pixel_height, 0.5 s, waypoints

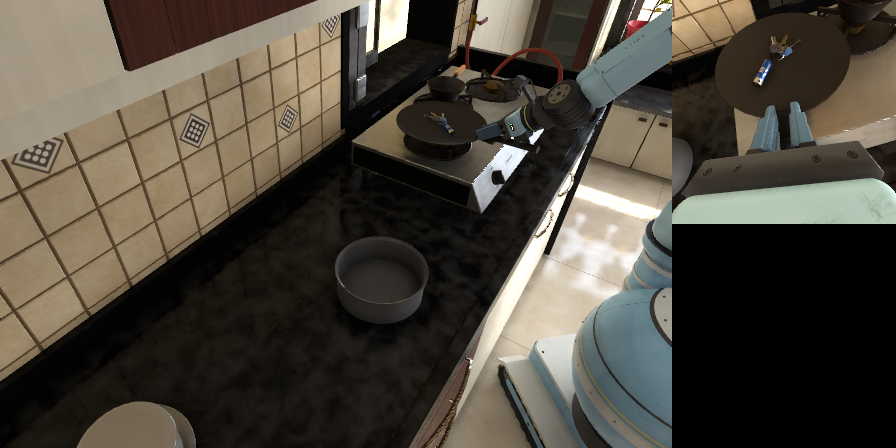R 387 599 1067, -57 61 55, 69 0 72, 20. Camera 825, 0 65 76, 100 0 0

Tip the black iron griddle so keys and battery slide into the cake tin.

R484129231503500503480
